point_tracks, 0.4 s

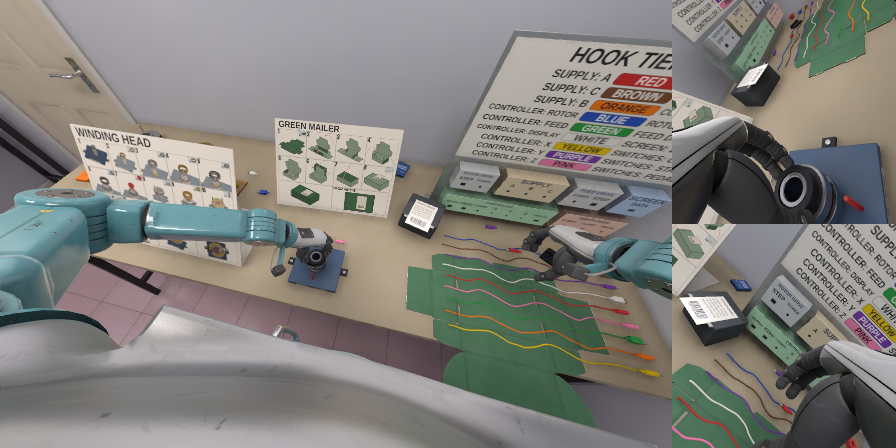R 435 81 488, 0 57 82, 24 -79 56, 57, tips 15 11 124, 24 83 125, 6 83 125. L -60 92 654, 0 57 82, -89 38 -26, 44, tips 15 -17 124, 24 -77 125, 6 -76 125. Base. Head 14 55. Camera 667, 0 -58 -82
0: (585.0, 229.9, 0.390)
1: (539.3, 276.6, 0.467)
2: (530.2, 245.0, 0.510)
3: (0.015, 0.011, 0.124)
4: (0.024, 0.083, 0.125)
5: (0.006, 0.083, 0.125)
10: (310.8, 232.3, 0.556)
11: (304.2, 259.1, 0.646)
12: (324.3, 249.9, 0.663)
13: (0.015, -0.017, 0.124)
14: (0.024, -0.077, 0.125)
15: (0.006, -0.076, 0.125)
base: (0.000, 0.000, 0.000)
head: (0.244, 0.956)

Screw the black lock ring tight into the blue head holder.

0: (585.5, 230.0, 0.389)
1: (539.7, 276.8, 0.466)
2: (530.4, 245.1, 0.509)
4: (0.024, 0.084, 0.125)
5: (0.006, 0.084, 0.125)
10: (311.1, 232.5, 0.556)
11: (307.6, 264.0, 0.637)
12: (321.2, 246.0, 0.671)
15: (0.006, -0.079, 0.125)
